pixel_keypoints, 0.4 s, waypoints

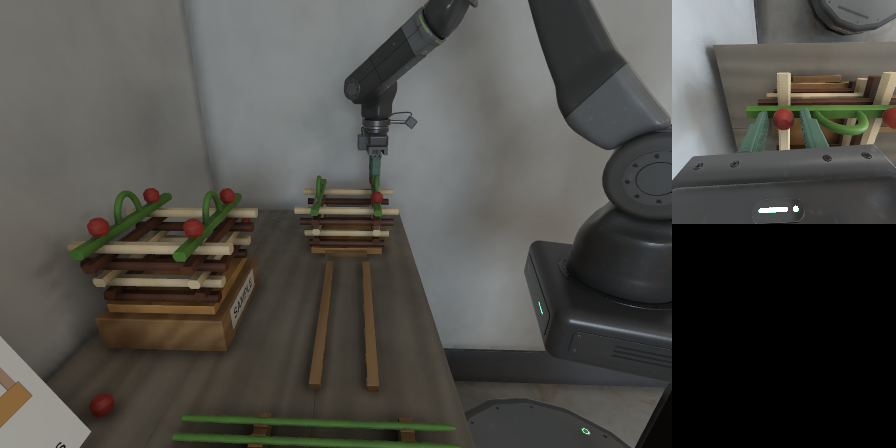R 101 -121 901, 1 92 40, 2 40 -92, 40. Base. Camera 397, -1 -92 -40

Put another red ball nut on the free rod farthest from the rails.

R539357497536422493538430501 B500500500
